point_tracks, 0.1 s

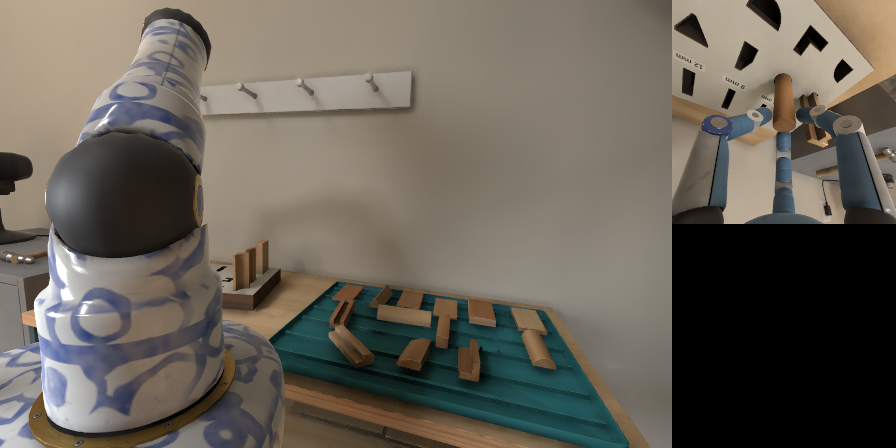R -455 53 866, -19 90 40, -98 -20 -1, 27, tips 0 -25 146, 21 13 146, -13 7 144. Base. Camera 314, 3 -99 -15
0: (158.3, 200.9, 0.818)
1: (168.5, 245.4, 0.866)
2: (150.6, 241.9, 0.866)
3: (0.000, -0.025, 0.146)
4: (0.021, 0.013, 0.146)
5: (-0.013, 0.007, 0.144)
base: (0.000, 0.000, 0.000)

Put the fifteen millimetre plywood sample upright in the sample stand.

0: (157.9, 194.9, 0.814)
1: (169.1, 240.2, 0.863)
2: (149.2, 236.2, 0.862)
3: (0.000, -0.025, 0.147)
4: (0.022, 0.012, 0.147)
5: (-0.020, 0.011, 0.146)
